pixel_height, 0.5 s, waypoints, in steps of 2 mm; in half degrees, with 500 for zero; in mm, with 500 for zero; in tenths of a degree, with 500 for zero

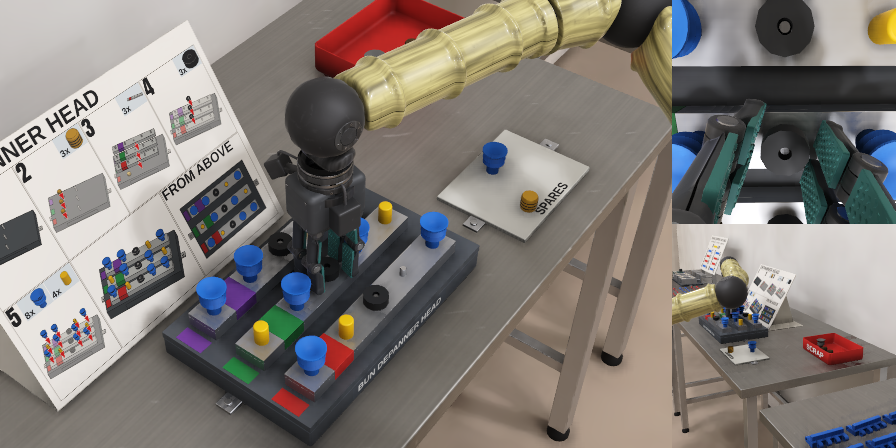R -13 938 884, 0 100 0, 81 0 59, 38. Base. Camera 1871, 0 70 71, 100 0 0

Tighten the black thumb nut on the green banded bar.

R325262467500401500500 B500500500
